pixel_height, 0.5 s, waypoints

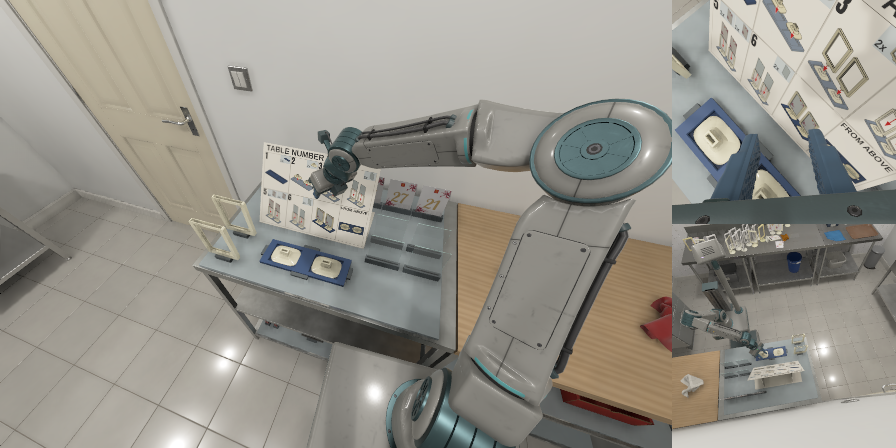R -34 473 538, -27 86 43, 84 0 55, 39. Base. Camera 747, 0 75 66, 100 0 0

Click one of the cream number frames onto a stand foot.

R251192263481439512500 B500500500
